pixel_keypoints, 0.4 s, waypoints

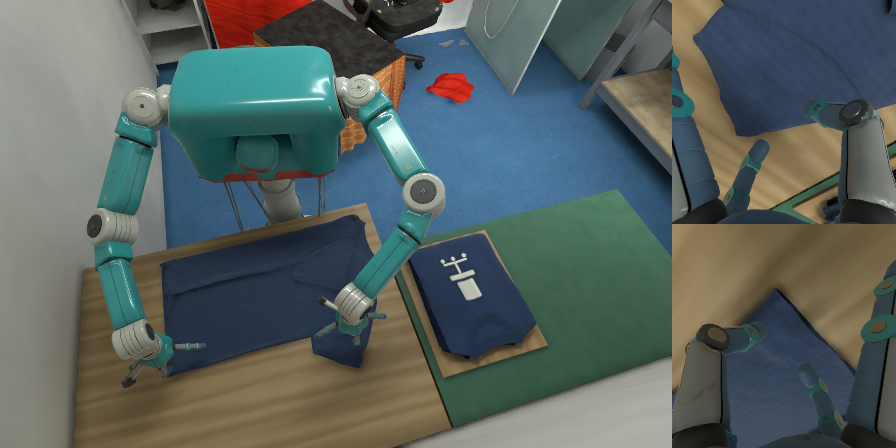R -455 363 1030, -2 50 87, -30 -83 47, 43, tips 0 -29 123, 93 0 112, 0 28 123, -95 0 110. L 40 285 1043, 0 50 87, -28 -83 48, 44, tips 0 29 123, 96 0 108, 0 -29 123, -96 0 109. Base. Camera 1132, 0 -50 -86

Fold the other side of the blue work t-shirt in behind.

R319686517337720514335681517t500501500i503500497m500500500r498500499 L517668511512665511520703508t500500500i500500500m500500500r500500500 B500500500
